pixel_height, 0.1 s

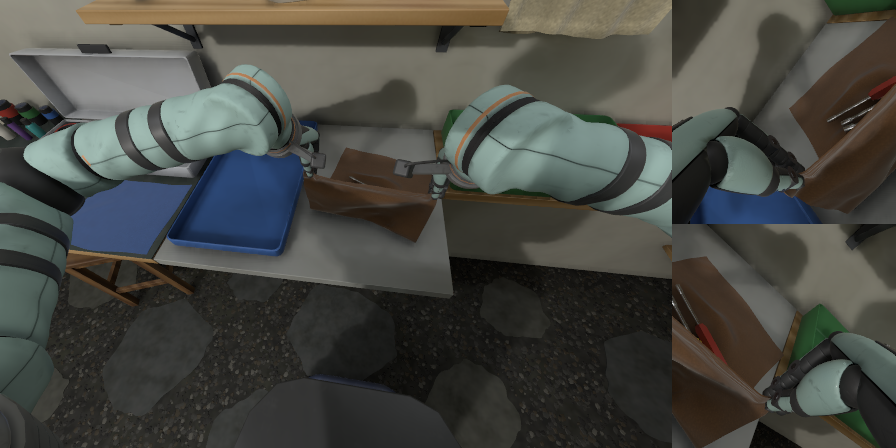R 158 323 274, -1 100 -1, 31 2 95, 0, tips 12 38 105, 18 41 105, 3 39 104. L -61 330 341, 0 100 0, -30 0 -95, 0, tips 12 -36 105, 18 -41 105, 3 -40 105. Base. Head 9 41. Camera 455, -3 83 55, 100 4 0

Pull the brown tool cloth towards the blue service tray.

R436185141496502501501t505530484i496480489m502491495 L310162136497503501500t505468483i497520489m501510494 B500500500 E499500
